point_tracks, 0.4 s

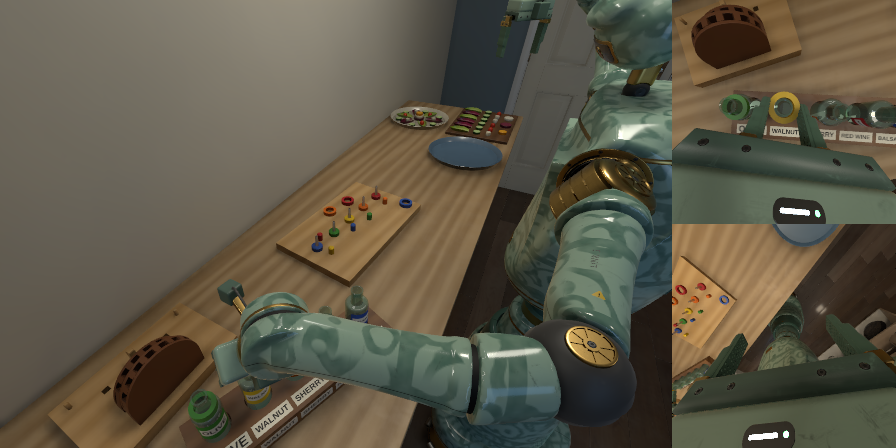R 501 -477 914, 2 79 61, 93 -23 27, 110. L -140 217 528, -37 46 80, 84 -19 50, 38. Base. Camera 653, -2 -79 -61
0: (531.9, -3.2, 0.841)
1: (498.1, 51.6, 0.896)
2: (535.3, 47.4, 0.932)
10: (261.2, 347.6, 0.431)
11: (263.9, 352.7, 0.542)
12: (228.2, 367.2, 0.513)
base: (0.000, 0.000, 0.000)

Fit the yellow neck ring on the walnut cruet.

0: (531.7, -3.2, 0.841)
1: (497.9, 51.7, 0.897)
2: (535.1, 47.4, 0.932)
10: (247.1, 354.3, 0.424)
11: (259.6, 353.5, 0.538)
12: (230.2, 368.5, 0.518)
